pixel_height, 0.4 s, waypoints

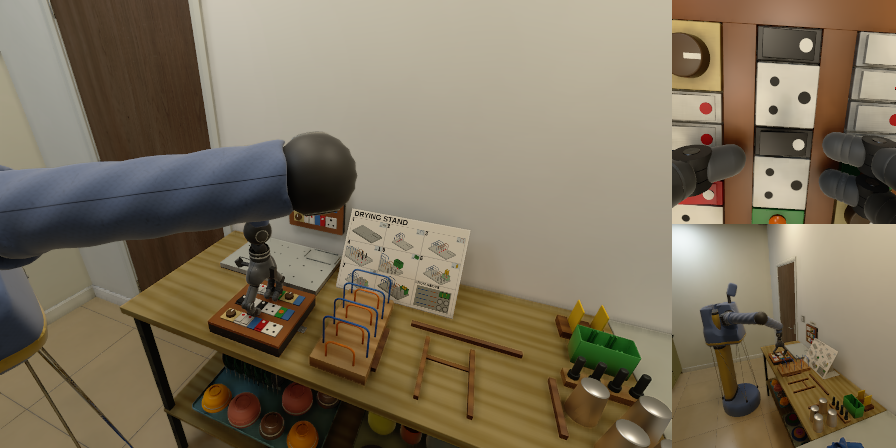R -209 686 784, 0 100 0, 38 0 93, 56, tips 0 -40 163, 15 38 165, -15 38 165. Base. Camera 738, 1 45 89, 100 -2 0

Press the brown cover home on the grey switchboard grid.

R263301066499500501526t500485515i500518516m500517516
